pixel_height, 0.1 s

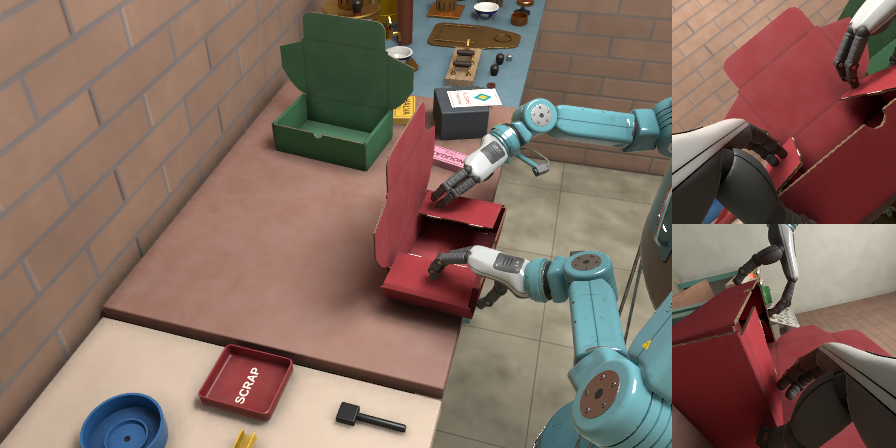R 171 771 1000, -68 73 1, -45 -41 -80, 47, tips 15 16 124, 21 79 126, 4 77 125. L 168 787 779, -44 85 30, 77 53 -35, 76, tips 15 -1 124, 21 -92 126, 4 -93 125. Base. Camera 849, -3 64 77, 100 5 0

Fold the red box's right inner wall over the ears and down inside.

R444197076501500499499t500500500i501497500m500500500 L461295041496500492485t500498500i501503500m500531495 B500500500
